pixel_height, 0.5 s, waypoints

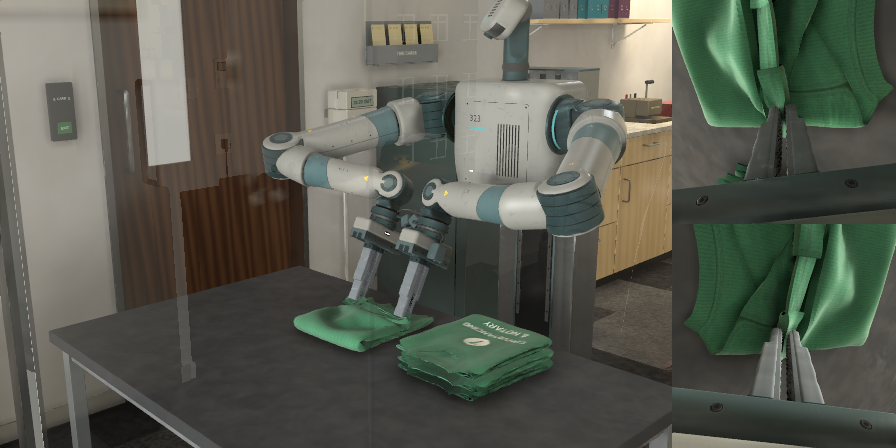R 37 566 1661, -35 88 -32, -66 -47 -59, 7. L 130 568 1551, -35 88 -31, 66 47 59, 6. Base. Camera 610, 0 23 97, 100 2 0

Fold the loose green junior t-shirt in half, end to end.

R359291049500500500498 L403308048500500500501 B500500500
